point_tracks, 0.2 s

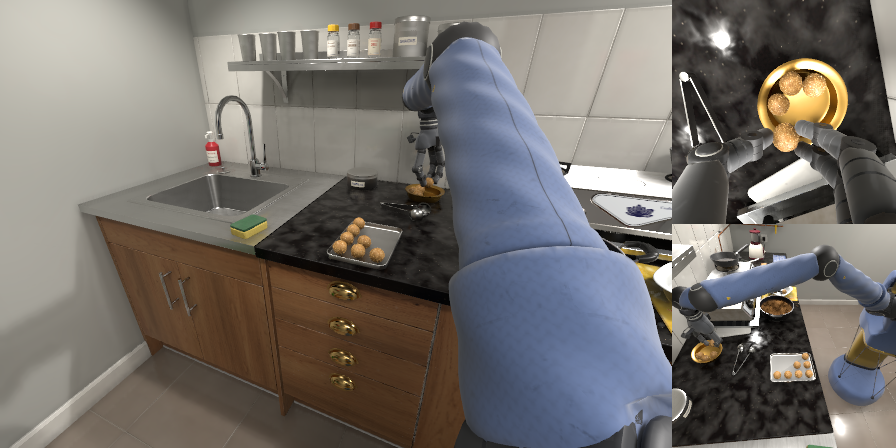R 333 -163 1080, 10 92 37, 79 -30 53, 26, tips 0 -25 177, 15 23 178, -15 25 178. Base. Head -43 26. Camera 421, 0 -90 -44
0: (427.4, 144.6, 1.035)
1: (422.7, 179.7, 1.068)
2: (430.7, 176.9, 1.092)
3: (0.000, -0.025, 0.177)
4: (0.015, 0.023, 0.178)
5: (-0.015, 0.025, 0.178)
base: (0.000, 0.000, 0.000)
head: (-0.751, 0.449)

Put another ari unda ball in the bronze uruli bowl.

0: (427.0, 146.0, 1.057)
1: (426.6, 180.0, 1.089)
2: (431.8, 177.8, 1.106)
3: (0.000, -0.017, 0.174)
4: (0.015, 0.016, 0.176)
5: (-0.015, 0.020, 0.176)
head: (-0.749, 0.451)
